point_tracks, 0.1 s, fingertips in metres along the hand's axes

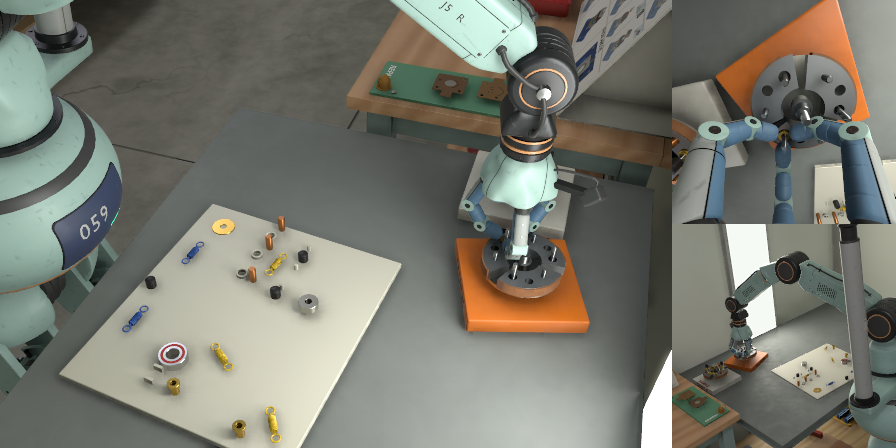R 221 22 961, 1 74 67, -88 33 -35, 15, tips 0 -16 132, 14 8 132, -14 7 132. Base. Camera 717, 0 -74 -67
0: (520.1, 167.0, 0.881)
1: (516.1, 235.7, 0.968)
2: (494.6, 244.8, 0.955)
3 thumb: (0.000, -0.016, 0.132)
4 index: (0.014, 0.008, 0.132)
5 middle: (-0.014, 0.007, 0.132)
base: (0.000, 0.000, 0.000)

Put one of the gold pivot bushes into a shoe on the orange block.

0: (520.1, 167.0, 0.881)
1: (516.9, 235.4, 0.968)
2: (493.7, 245.2, 0.955)
4 index: (0.015, 0.009, 0.132)
5 middle: (-0.015, 0.009, 0.132)
